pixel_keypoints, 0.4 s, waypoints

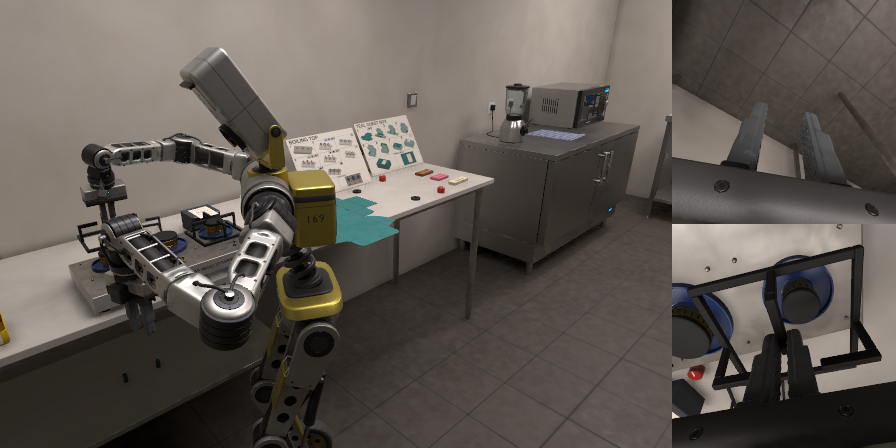R -676 -8 1380, -9 85 52, -80 25 -55, 8. L -398 209 951, 3 93 37, 88 15 -44, 30. Base. Camera 702, -3 -93 -37

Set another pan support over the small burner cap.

R263448486272501485266503488 L296573500316654500299645500 B500500500
